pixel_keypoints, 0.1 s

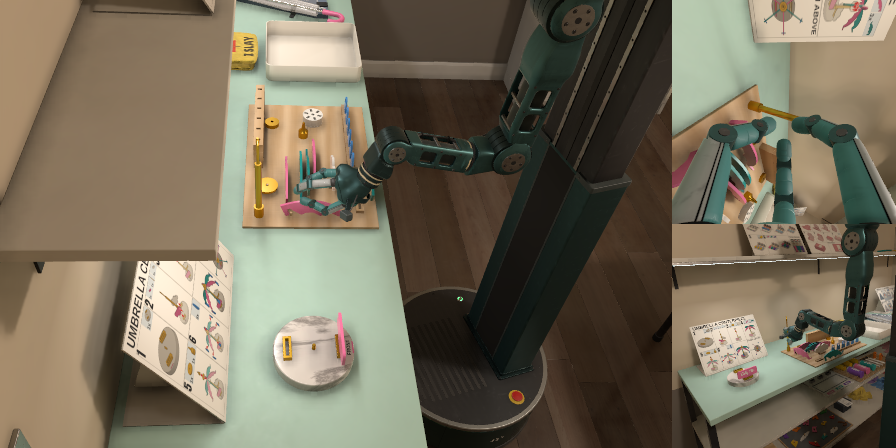R -74 -73 1485, -92 12 38, -24 -93 -29, 22, tips 0 -20 153, 17 10 152, -16 9 152. Base. Camera 1183, 7 -69 -72

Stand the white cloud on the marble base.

R512427505471452516469421525i500500500m500501500 B500500500
